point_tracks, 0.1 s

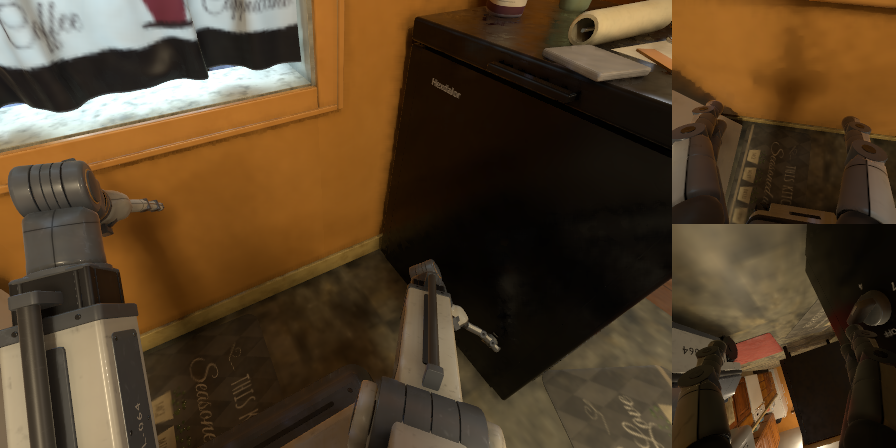R 341 347 800, 46 89 2, 89 -46 6, 126, tips 0 -75 145, 12 75 146, -12 74 147. L -415 -7 582, -38 13 91, 83 -38 40, 126, tips 0 75 146, 12 -74 147, -12 -74 147. Head -28 46. Camera 1025, 0 -70 -72
0: (446.0, 316.3, 0.797)
1: (442.3, 371.0, 0.796)
2: (490.9, 343.6, 0.805)
3: (0.000, -0.075, 0.145)
4: (0.012, 0.075, 0.146)
5: (-0.012, 0.074, 0.147)
10: (93.2, 208.4, 0.472)
11: (155.7, 205.8, 0.611)
12: (68.3, 234.7, 0.552)
13: (0.000, 0.075, 0.146)
14: (0.012, -0.074, 0.147)
15: (-0.012, -0.074, 0.147)
head: (-0.488, 0.803)

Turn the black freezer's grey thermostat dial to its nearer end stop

0: (445.9, 317.1, 0.799)
1: (442.1, 371.6, 0.797)
2: (490.7, 344.5, 0.806)
3: (0.000, -0.075, 0.146)
4: (0.012, 0.074, 0.147)
10: (93.4, 208.4, 0.473)
11: (155.9, 205.8, 0.612)
12: (68.6, 234.6, 0.553)
